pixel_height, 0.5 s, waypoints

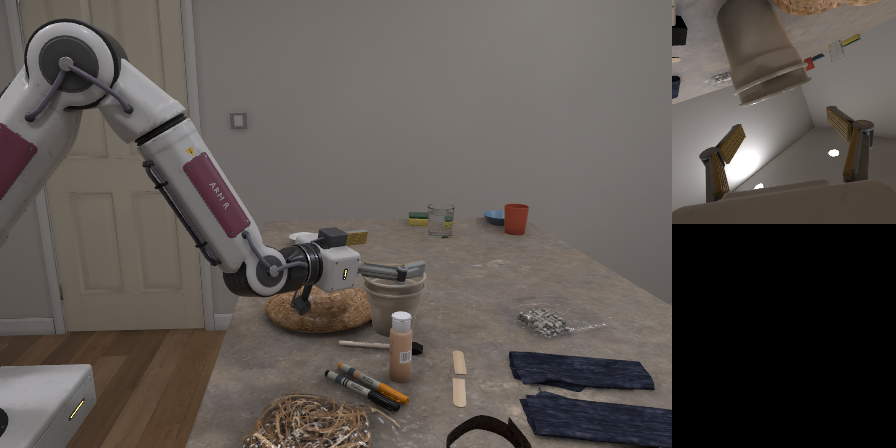R 95 273 863, 76 10 64, -62 -16 76, 132. Camera 428, 0 25 97, 100 0 0

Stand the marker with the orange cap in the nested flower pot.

R369254168497541562461
